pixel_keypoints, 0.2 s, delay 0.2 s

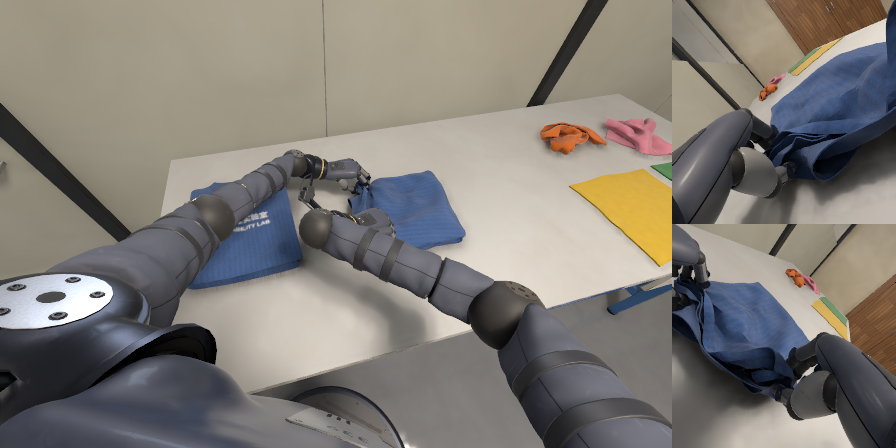R 93 31 669, 24 48 85, 81 -58 10, 2, tips 16 43 122, 22 59 125, 4 60 125, -13 55 122, -28 57 109. L 75 -102 834, 49 48 73, -86 41 32, 4, tips 16 -41 122, 21 -60 126, 4 -59 125, -13 -53 122, -28 -55 109. Base. Head 25 52. Camera 1417, 0 -61 -79

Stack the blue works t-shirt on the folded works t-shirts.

R529480501534520501539514500t503525487i498485494m501491496r500500500l500500500 L505411497521450496526447500t503475488i499520492m501510496r500502500l500500500 B500500500 E499500
